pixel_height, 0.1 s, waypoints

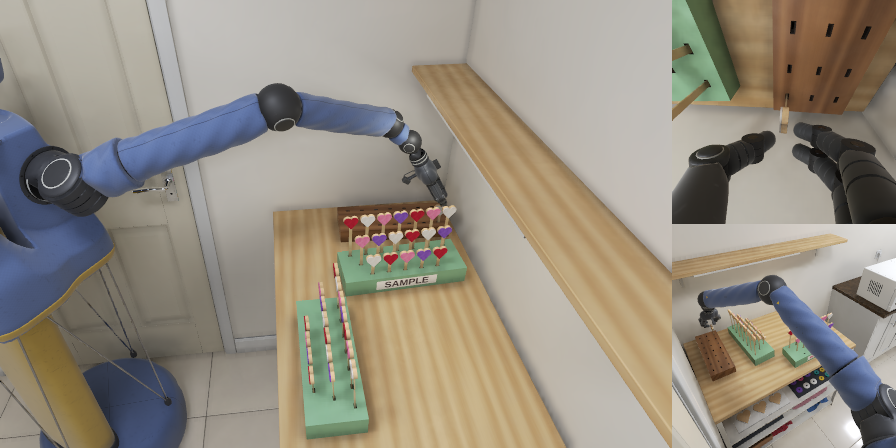R 373 962 1395, 51 86 3, -9 1 100, 22, tips 0 -22 176, 15 22 178, -15 22 178. Base. Camera 1119, 0 61 79, 100 0 0

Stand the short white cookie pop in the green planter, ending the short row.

R440201142501501500500t500501500i500501500m500501500 B500500500
